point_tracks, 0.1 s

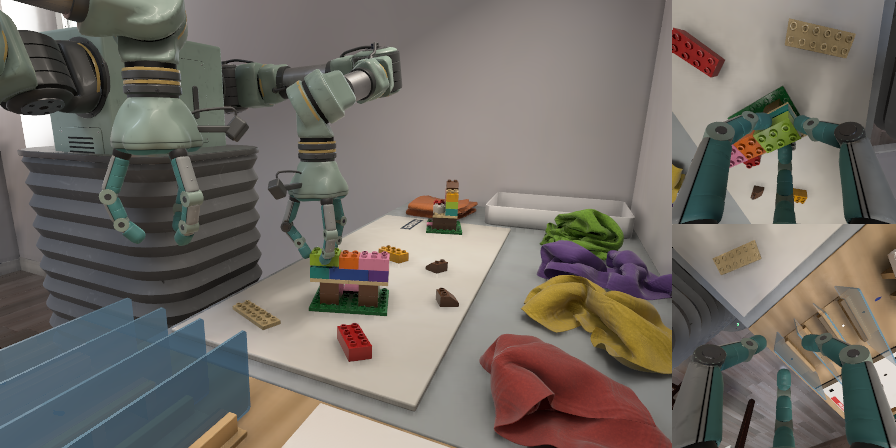R -201 5 511, 0 97 24, -14 24 -96, 47, tips 0 -31 147, 27 16 147, -27 16 147. L -27 45 708, 2 97 23, -99 -2 15, 32, tips 0 21 145, 22 -12 146, -24 -12 146. Base. Camera 317, 0 -97 -24
0: (155.6, 123.4, 0.482)
1: (179.1, 220.6, 0.543)
2: (150.0, 234.6, 0.479)
3: (0.000, -0.031, 0.147)
4: (0.027, 0.016, 0.147)
5: (-0.027, 0.016, 0.147)
10: (317.0, 177.5, 0.681)
11: (303.3, 249.7, 0.712)
12: (334.7, 250.7, 0.704)
13: (0.000, 0.021, 0.145)
14: (0.022, -0.012, 0.146)
15: (-0.024, -0.012, 0.146)
base: (0.000, 0.000, 0.000)

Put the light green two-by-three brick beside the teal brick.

0: (155.7, 123.2, 0.482)
1: (179.1, 220.5, 0.543)
2: (150.2, 234.3, 0.479)
3: (0.000, -0.031, 0.146)
10: (317.1, 172.0, 0.679)
11: (301.4, 244.5, 0.711)
12: (336.1, 245.7, 0.702)
13: (0.000, 0.024, 0.145)
14: (0.025, -0.014, 0.146)
15: (-0.025, -0.013, 0.146)
